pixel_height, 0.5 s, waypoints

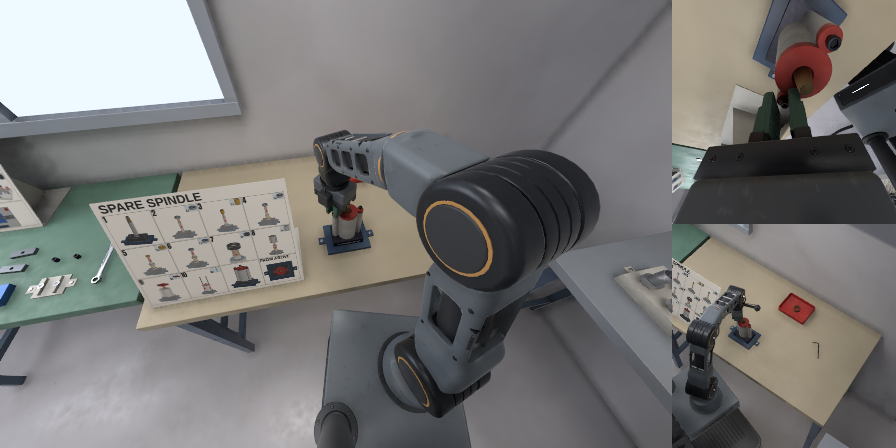R -2 476 394, 0 100 0, 78 0 -63, 15. Base. Head 5 54. Camera 633, 0 81 59, 100 0 0

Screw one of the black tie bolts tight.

R334208158499395500485 B500500500
